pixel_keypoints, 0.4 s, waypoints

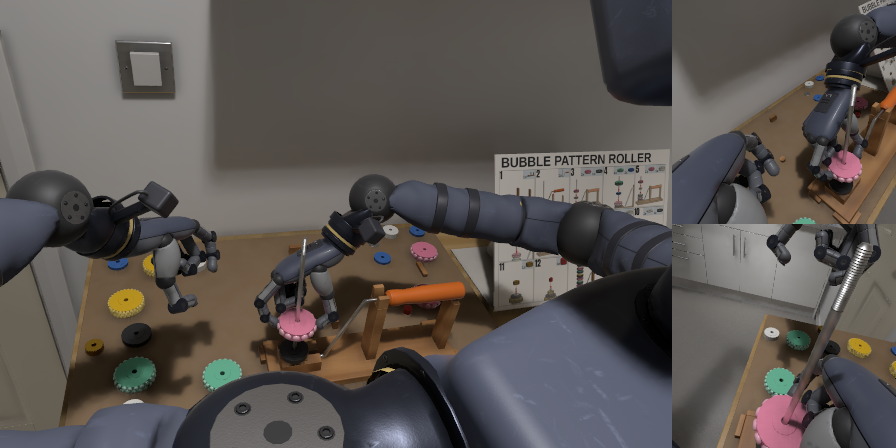R -59 153 744, -6 98 20, -99 -4 -12, 35, tips 15 12 113, 15 80 111, 6 45 62, -10 43 56, -22 42 51. L -168 82 644, 35 81 48, -19 56 -81, 34, tips 15 -13 109, 15 -80 111, 6 -44 74, -10 -40 66, -22 -39 59. Base. Camera 670, 11 -81 -58

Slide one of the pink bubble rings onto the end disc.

R462572537471683535445683537t501510499i501491498m500500500r500500500l500500500 L322479500362613503376575497t500501500i500500500m500500499r500500500l500500500 B500500500
